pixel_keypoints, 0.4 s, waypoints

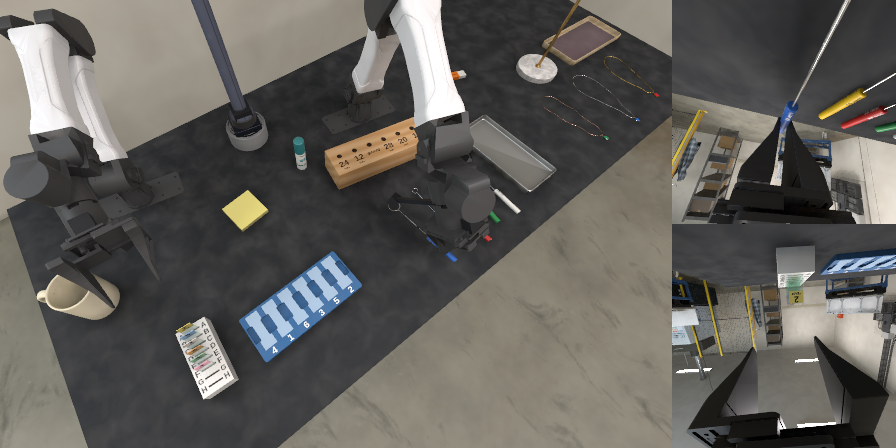R -341 109 560, 59 80 -13, 77 -50 40, 75. L 225 50 692, 37 77 52, 75 -58 33, 10. Camera 1484, 1 -45 -89

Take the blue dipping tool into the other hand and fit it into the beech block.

R271508477297603490329573473 L582438452579509477573516476
